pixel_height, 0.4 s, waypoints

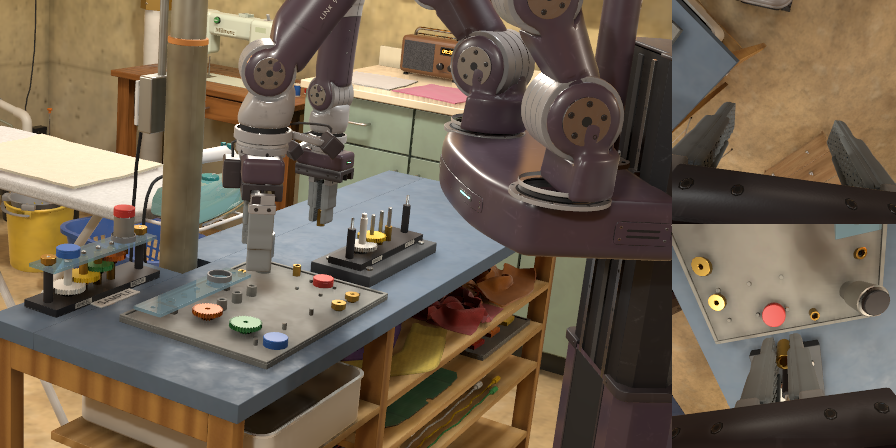R 20 572 1951, 0 100 -1, -86 1 51, 14. L -64 437 1323, 0 100 0, 13 0 -99, 94. Base. Camera 712, 2 29 96, 100 -8 0

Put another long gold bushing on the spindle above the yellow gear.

R368187162500500499486 L255246275 B500500500
